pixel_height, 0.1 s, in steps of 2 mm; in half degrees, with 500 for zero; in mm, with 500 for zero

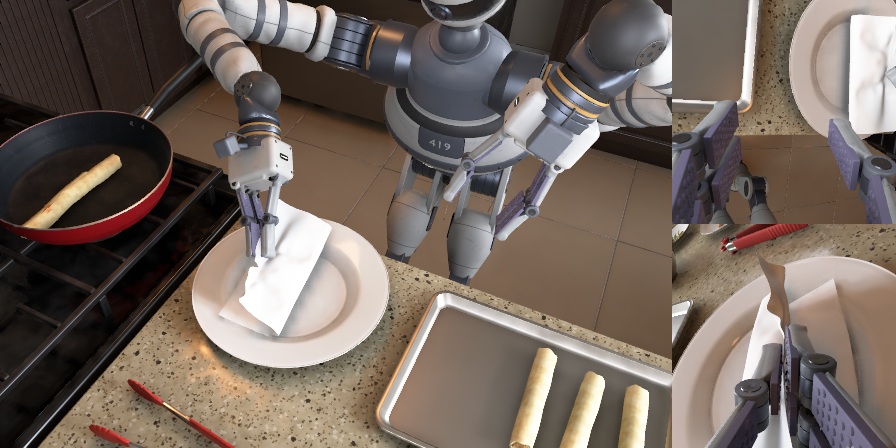R -98 629 595, 7 50 -87, -84 50 22, 2. L 169 493 537, -46 88 -6, -85 -42 31, 60. Camera 1606, 0 70 71, 100 0 0

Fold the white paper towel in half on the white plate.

R261247488501498500503 L481202556
